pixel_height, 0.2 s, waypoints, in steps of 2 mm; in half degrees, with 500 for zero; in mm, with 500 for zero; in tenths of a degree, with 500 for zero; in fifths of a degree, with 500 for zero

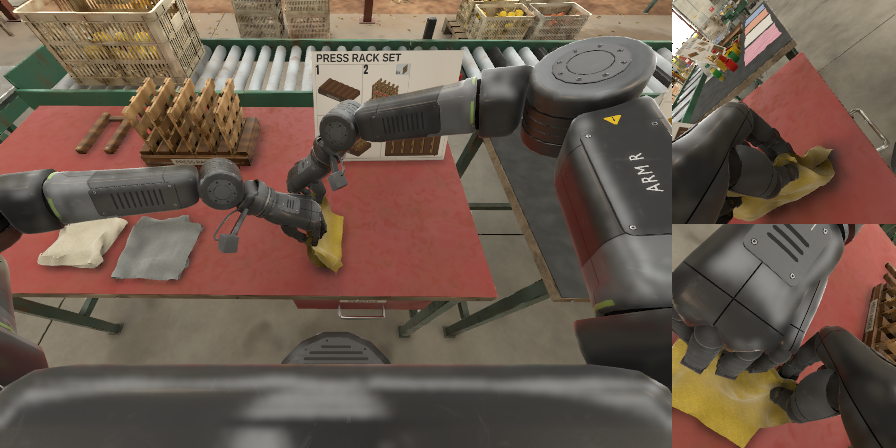R -55 502 367, 17 99 1, -99 17 -2, 0, tips 16 39 124, 21 51 126, 8 52 125, -13 47 122, -28 49 110. L -53 501 269, 17 99 1, -99 17 -2, 0, tips 15 -36 125, 21 -51 126, 5 -50 126, -13 -47 122, -28 -49 109. Base. Head 0 57. Camera 1416, 0 85 53, 100 0 0

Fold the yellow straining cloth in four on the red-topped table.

R303208449500500494501t506542475i497474486m497488493r500500500l501500500 L302243448500500494500t507454473i497526486m500515492r500500500l500500500 B500500500 E501500
